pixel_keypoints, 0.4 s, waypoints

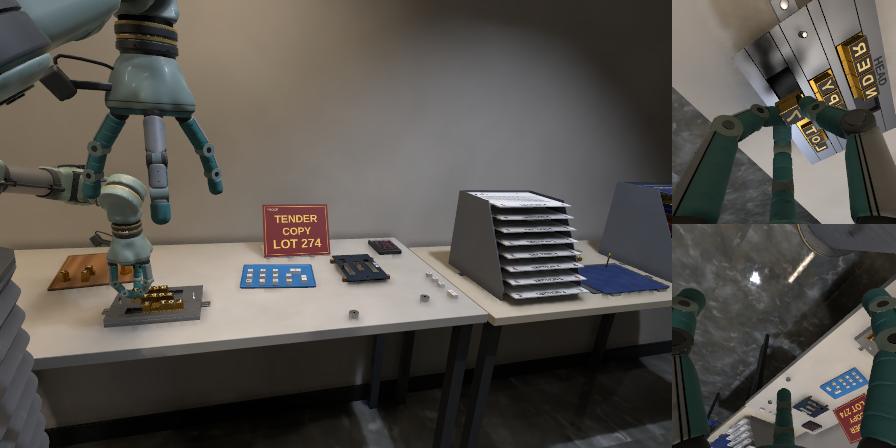R -209 -36 451, -6 96 29, -43 -29 86, 142, tips 0 -82 147, 71 41 147, -71 41 147. L -473 159 904, -9 92 38, -25 -38 89, 10, tips 0 23 149, 6 -5 145, -6 -5 145. Base. Camera 519, 6 -96 -29

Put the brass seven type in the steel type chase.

R315292500325479500321433500 L295545508301608503299615513t500475488i489516489m511516489
